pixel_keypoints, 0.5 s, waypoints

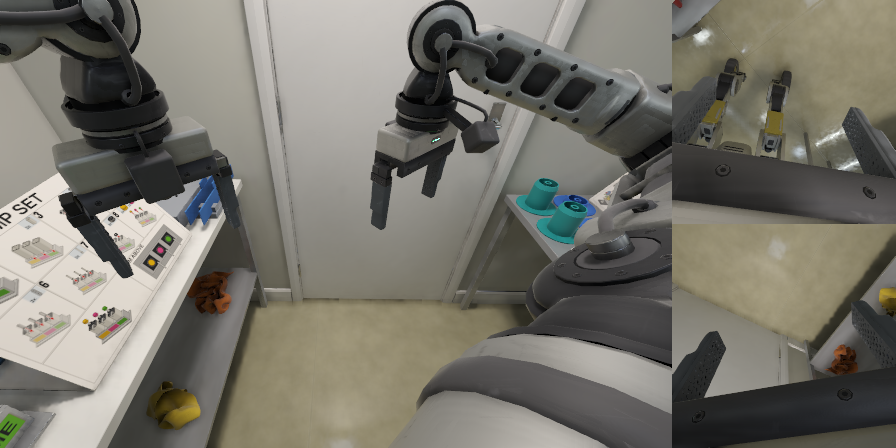R 105 -32 419, 0 77 64, -75 42 -51, 110. L -176 16 317, 0 77 64, 75 -42 51, 110. Base. Head -41 40. Camera 549, 0 -77 -64

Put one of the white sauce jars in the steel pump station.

R584349500 L298368500 B638500501
